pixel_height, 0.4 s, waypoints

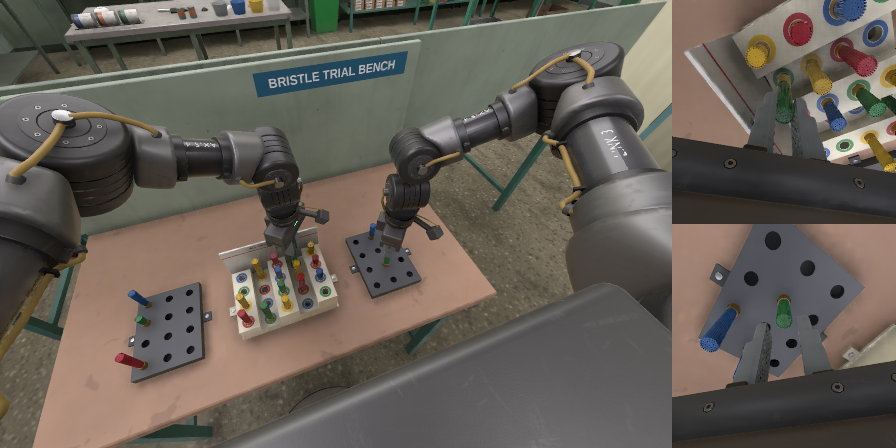R 141 584 380, 0 100 0, -38 0 -93, 27. L -111 563 368, 0 100 0, -34 0 -94, 15. Base. Camera 689, 0 79 62, 100 0 0

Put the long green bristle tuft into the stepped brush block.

R389248100500500500500 L291247124500500501485 B500500500
